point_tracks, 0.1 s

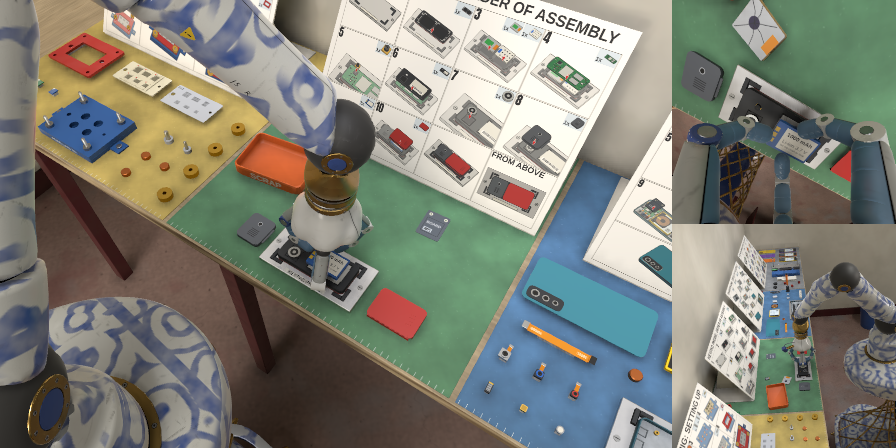R -20 47 728, -9 53 84, 82 52 -24, 34, tips 0 -22 131, 23 11 132, -24 11 132. Base. Camera 647, -1 -59 -81
0: (327.2, 209.0, 0.627)
1: (305.1, 246.1, 0.734)
2: (336.1, 266.5, 0.721)
3: (0.000, -0.022, 0.131)
4: (0.023, 0.011, 0.132)
5: (-0.024, 0.011, 0.132)
base: (0.000, 0.000, 0.000)

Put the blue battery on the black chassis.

0: (328.3, 212.0, 0.630)
1: (310.4, 251.1, 0.736)
2: (332.7, 266.0, 0.727)
4: (0.018, 0.010, 0.130)
5: (-0.018, 0.011, 0.130)
